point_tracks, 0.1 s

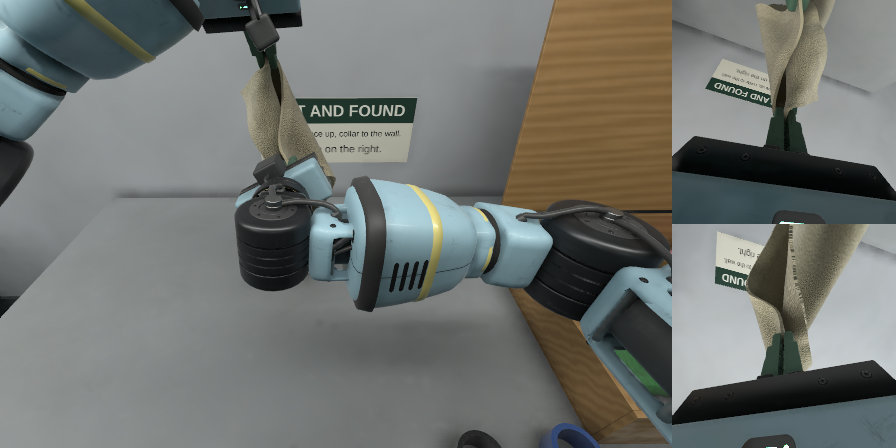R -70 -88 475, -5 -51 86, -89 42 19, 3. L -97 -233 434, -1 18 98, -100 9 -3, 3. Base. Head 0 40. Camera 604, 0 -77 -64
0: (282.3, 200.1, 0.372)
1: (296.2, 162.1, 0.473)
2: (283.0, 169.0, 0.477)
10: (241.3, -26.2, 0.316)
11: (257.5, 57.5, 0.433)
12: (274.2, 56.2, 0.434)
base: (0.000, 0.000, 0.000)
head: (0.001, 0.698)

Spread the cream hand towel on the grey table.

0: (282.4, 200.1, 0.372)
1: (296.8, 161.7, 0.473)
2: (282.4, 169.3, 0.478)
10: (241.3, -26.5, 0.315)
11: (256.8, 57.4, 0.433)
12: (274.8, 55.9, 0.434)
head: (0.001, 0.701)
